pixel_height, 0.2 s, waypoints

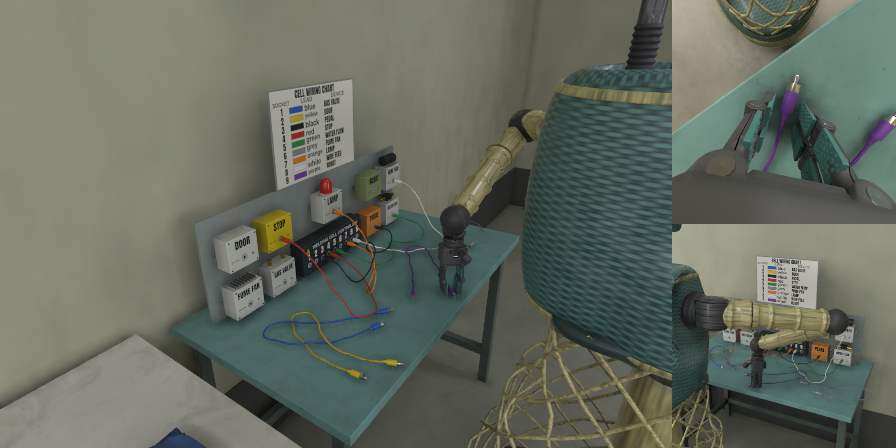R 348 756 1204, 1 100 -6, -100 0 -6, 32. Base. Camera 775, -1 40 92, 100 3 0

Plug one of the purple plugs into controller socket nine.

R450286018500500500500 B500500500
